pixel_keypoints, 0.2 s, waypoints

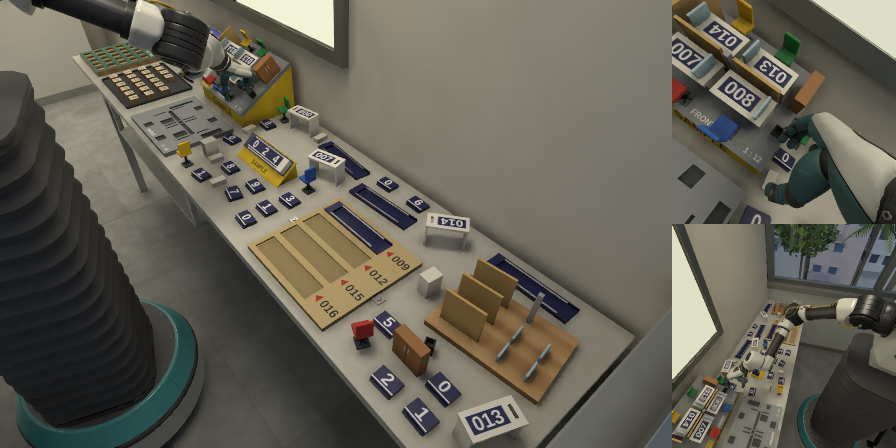R -308 -410 1372, -10 63 77, 68 -52 51, 57, tips 15 11 124, 24 83 125, 6 83 125, -10 40 66, -21 39 60. Base. Camera 754, -1 -74 -68

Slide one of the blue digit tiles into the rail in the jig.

R404249499397306503416295497t500499500i500501500m500500500r500500499l500500500 B500500500
